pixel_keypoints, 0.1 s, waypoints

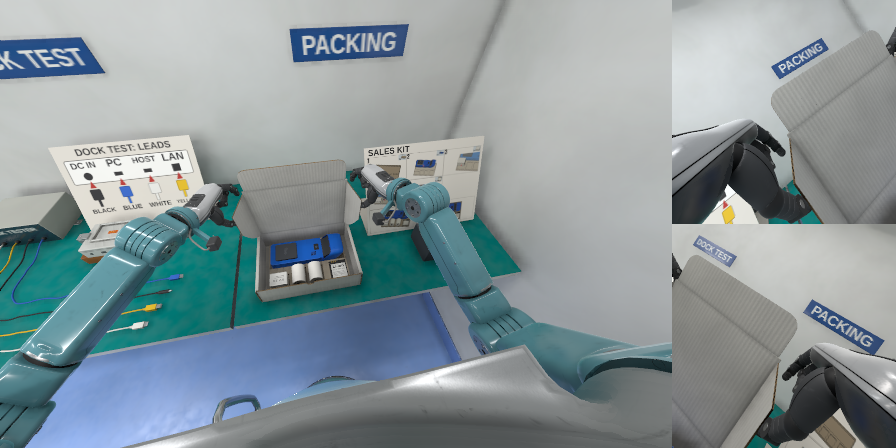R 61 -92 628, -36 23 90, -32 -94 11, 43, tips 16 7 124, 15 86 125, 6 44 74. L -267 -43 589, 19 15 97, -1 99 -15, 43, tips 16 -7 124, 15 -86 125, 6 -44 74. Base. Head -12 50. Camera 656, 0 -64 -77

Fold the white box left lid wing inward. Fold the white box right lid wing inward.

R542418520519466498512440502t505501500i500501500m500499500 L364451520403491502406461507t505499501i500499500m500500500 B500500500 E501500
